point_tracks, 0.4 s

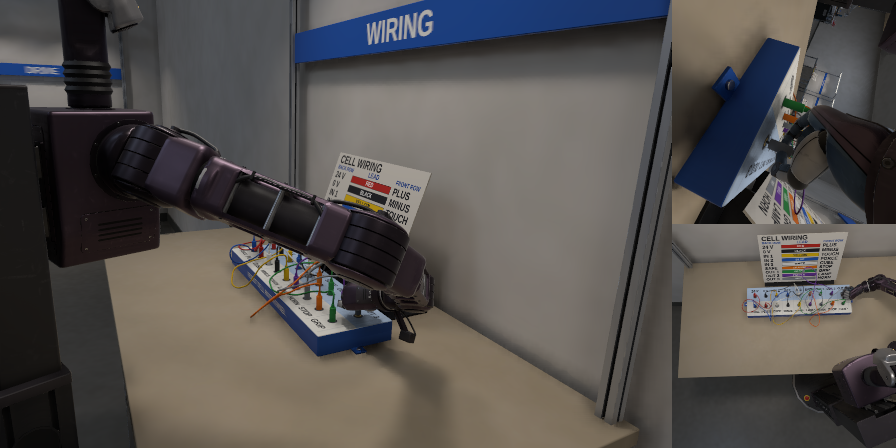R 45 168 1020, 2 24 97, -100 -4 3, 2, tips 14 28 90, 16 47 91, 6 38 53, -9 37 46, -19 35 43. Base. Camera 481, 3 -97 -25
0: (357.7, 298.3, 0.904)
1: (361.6, 303.6, 1.020)
2: (351.3, 303.1, 1.021)
3: (0.014, 0.028, 0.090)
4: (0.016, 0.047, 0.091)
5: (0.006, 0.038, 0.053)
6: (-0.009, 0.037, 0.046)
7: (-0.019, 0.035, 0.043)
base: (0.000, 0.000, 0.000)

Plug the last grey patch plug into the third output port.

0: (357.6, 305.2, 0.907)
1: (361.2, 309.9, 1.023)
2: (351.6, 309.5, 1.023)
3: (0.018, 0.047, 0.079)
4: (0.020, 0.030, 0.079)
